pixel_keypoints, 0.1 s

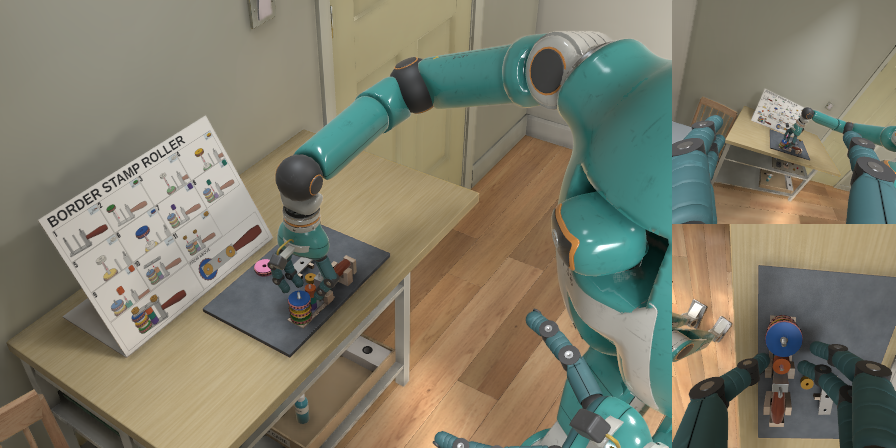R -50 110 1366, 3 77 63, -87 -29 39, 36, tips 0 -24 146, 12 36 146, -12 22 147. L 155 154 762, -68 -36 63, 61 -76 22, 126, tips 0 75 145, 12 -74 147, -12 -74 147. Base. Camera 993, -5 -78 -62

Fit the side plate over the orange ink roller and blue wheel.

R466511497482597498457583497t500500500i500499500m500500500 B500500500
